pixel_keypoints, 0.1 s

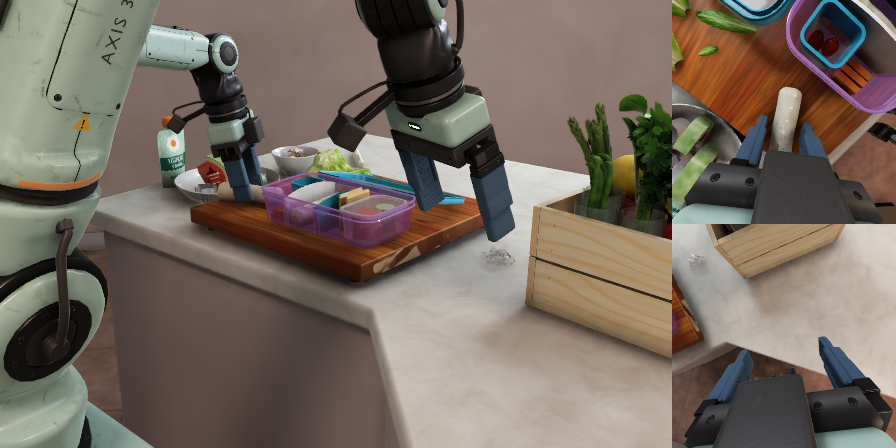R 125 -15 784, 31 81 50, 53 29 -80, 94. L -144 -57 1316, 22 91 34, -22 39 -89, 47. Camera 443, 0 -94 -33

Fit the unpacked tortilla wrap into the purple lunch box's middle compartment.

R594316500588453502667502498 L394344500408454508417440493
